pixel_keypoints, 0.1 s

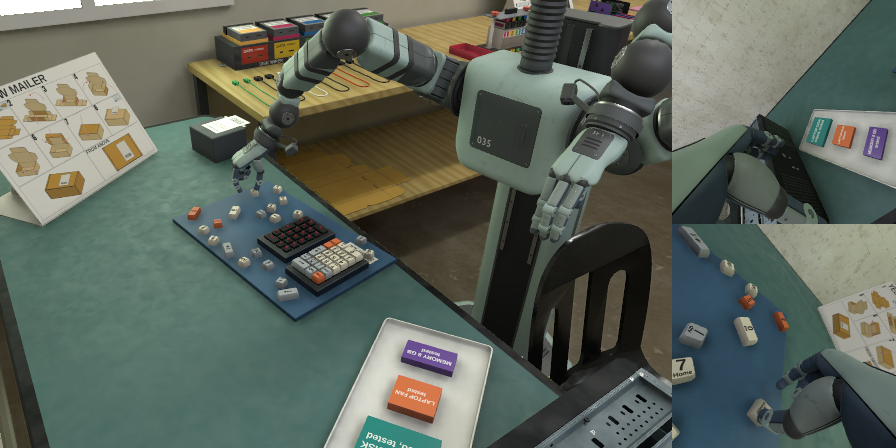R -213 -89 1326, -2 83 55, -96 14 -25, 16, tips 13 19 105, 13 60 105, 5 37 62, -8 34 56. L 293 -12 718, -1 84 55, 74 -36 57, 81, tips 13 10 103, 18 -89 104, 3 -89 105, -11 -90 102. Base. Camera 686, 2 -84 -55

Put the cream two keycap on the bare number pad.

R409376500421442501404445499t499499500i500500500m500500501r500500501 L744357500739465500700505500 B500500500
